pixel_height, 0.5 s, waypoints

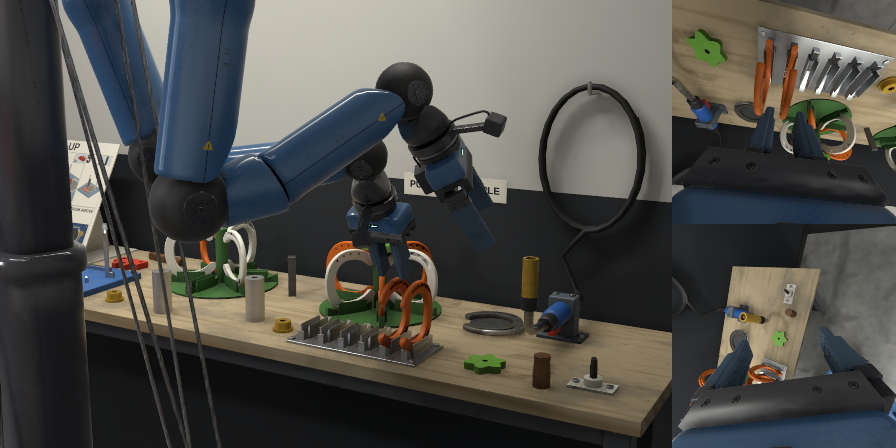R 203 274 1311, 51 83 24, -11 34 -94, 94. L 92 397 1520, 24 89 40, -86 0 51, 28. Base. Camera 544, 0 21 98, 100 1 0

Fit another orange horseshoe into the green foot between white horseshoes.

R480219271 L400293096501501500500 B500500500
